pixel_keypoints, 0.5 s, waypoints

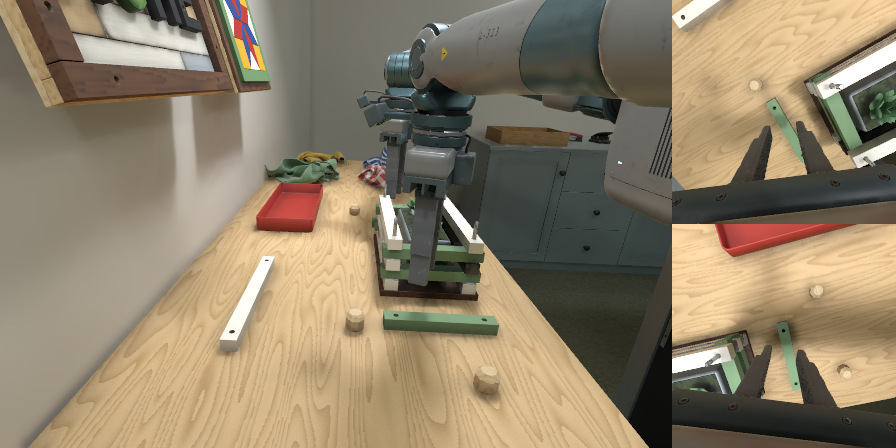R 133 -77 880, -4 94 35, 41 -31 86, 40. L 118 58 515, -3 93 36, 40 -32 86, 40. Base. Camera 1127, 3 -94 -35

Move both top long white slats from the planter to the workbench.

R561323396541412430569413374 L628344580636469526596469622
